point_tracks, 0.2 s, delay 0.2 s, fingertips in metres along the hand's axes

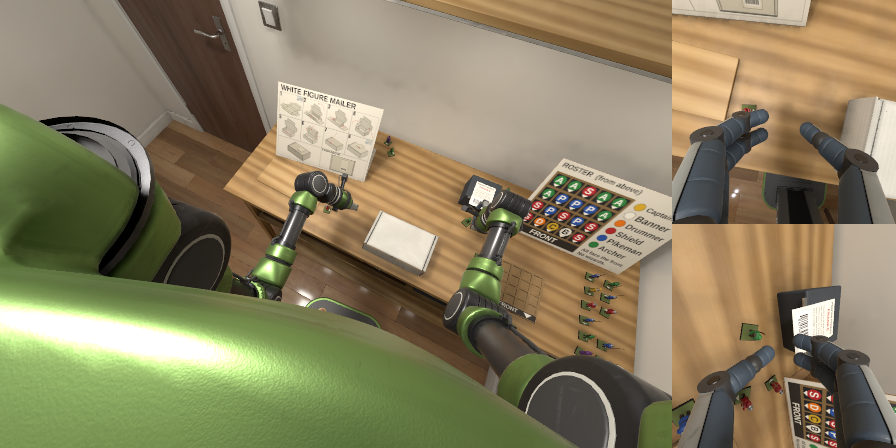R 524 -38 930, 31 -23 92, 37 -86 -34, 20, tips 0 -19 146, 12 18 147, -12 18 147. L 24 -72 932, 13 7 99, 93 33 -14, 34, tips 0 26 146, 12 -25 147, -12 -25 147. Base. Head 22 67. Camera 948, 0 -39 -92
0: (485.5, 219.6, 0.820)
1: (474.8, 217.3, 0.937)
2: (480.9, 207.8, 0.924)
3 thumb: (0.000, -0.019, 0.146)
4 index: (0.012, 0.018, 0.147)
5 middle: (-0.012, 0.018, 0.147)
10: (337.8, 197.8, 0.813)
11: (348.5, 205.7, 0.928)
12: (334.7, 201.0, 0.936)
13 thumb: (0.000, 0.026, 0.146)
14 index: (0.012, -0.025, 0.147)
15 middle: (-0.012, -0.025, 0.147)
base: (0.000, 0.000, 0.000)
head: (0.384, 1.168)

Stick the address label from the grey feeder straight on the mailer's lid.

0: (487.7, 218.3, 0.822)
1: (476.3, 216.4, 0.939)
2: (482.2, 206.6, 0.926)
10: (337.7, 198.0, 0.812)
11: (348.4, 205.9, 0.927)
12: (334.6, 201.1, 0.935)
